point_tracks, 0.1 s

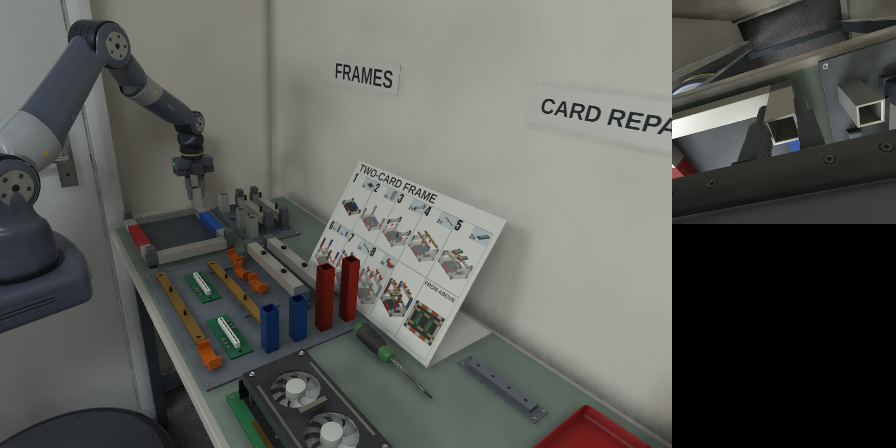R -437 -91 1330, -5 91 41, 82 -20 54, 24. Base. Camera 547, 5 -91 -41
0: (191.6, 156.2, 1.281)
1: (187.8, 194.9, 1.318)
2: (202.0, 192.6, 1.342)
base: (0.000, 0.000, 0.000)

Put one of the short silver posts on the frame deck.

0: (191.5, 156.2, 1.281)
1: (185.8, 195.2, 1.315)
2: (203.8, 192.2, 1.346)
